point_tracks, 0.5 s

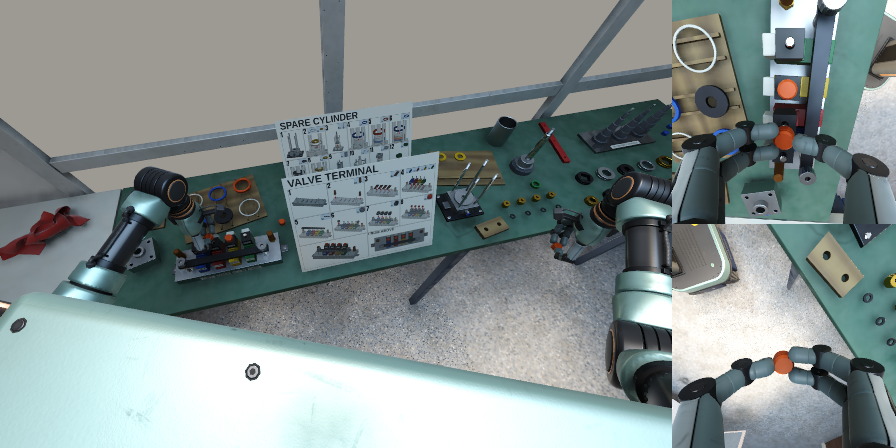R 580 61 714, 0 50 86, 38 -80 47, 12, tips 0 -17 130, 12 12 131, -12 12 131. L -353 38 754, 0 49 87, 22 85 -47, 12, tips 0 17 129, 12 -13 130, -12 -12 130. Base. Camera 788, 0 -51 -86
0: (592.4, 223.2, 0.611)
1: (555.0, 251.3, 0.707)
2: (555.1, 241.1, 0.722)
3: (0.000, -0.017, 0.130)
4: (0.012, 0.012, 0.131)
5: (-0.012, 0.012, 0.131)
10: (187.7, 214.6, 0.649)
11: (208.1, 241.9, 0.746)
12: (208.1, 231.8, 0.761)
13: (0.000, 0.017, 0.129)
14: (0.012, -0.013, 0.130)
15: (-0.012, -0.012, 0.130)
base: (0.000, 0.000, 0.000)

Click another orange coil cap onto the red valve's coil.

0: (592.3, 223.2, 0.611)
1: (555.0, 249.3, 0.710)
2: (555.0, 242.9, 0.719)
3: (0.000, -0.013, 0.129)
4: (0.012, 0.007, 0.128)
5: (-0.012, 0.007, 0.128)
10: (191.8, 219.4, 0.666)
11: (211.2, 243.3, 0.767)
12: (211.2, 237.1, 0.776)
13: (0.000, 0.012, 0.128)
14: (0.012, -0.007, 0.127)
15: (-0.012, -0.007, 0.127)
